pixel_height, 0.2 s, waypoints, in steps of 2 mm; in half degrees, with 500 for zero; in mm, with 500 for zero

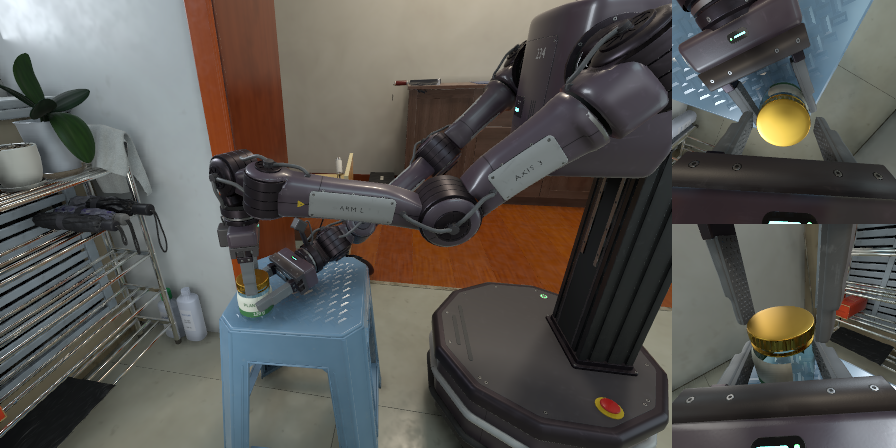R -174 401 540, -76 21 -62, -63 0 78, 66. L -172 357 541, 0 100 0, 19 0 -98, 72. Camera 901, -1 42 91, 100 3 0

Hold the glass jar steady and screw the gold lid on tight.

R253295250500500500490 L252276272500455500500
